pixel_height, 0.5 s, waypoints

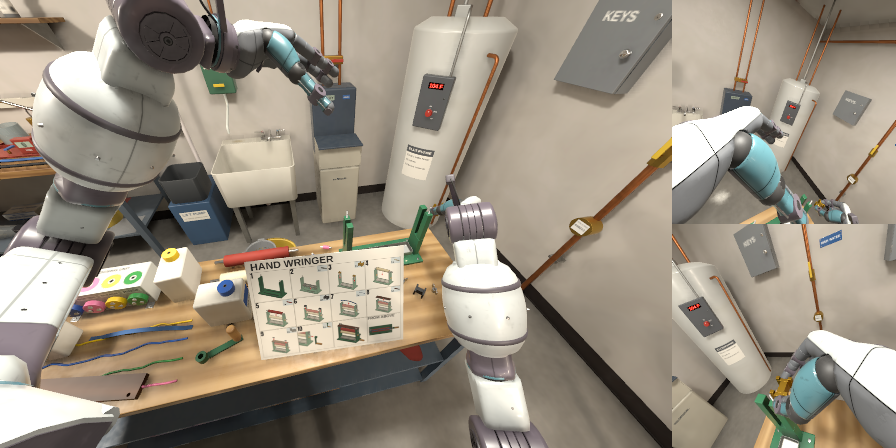R 332 454 543, -24 66 71, 96 3 29, 14, tips 22 35 153, 24 83 155, 9 56 79. L -17 105 482, 80 59 7, -3 15 -99, 119, tips 21 14 152, 30 -130 154, 6 -130 154. Base. Camera 727, 0 69 72, 100 0 0

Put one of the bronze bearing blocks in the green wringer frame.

R429203253498502501486t505526492i503472491m500500500 L326087622 B500500500
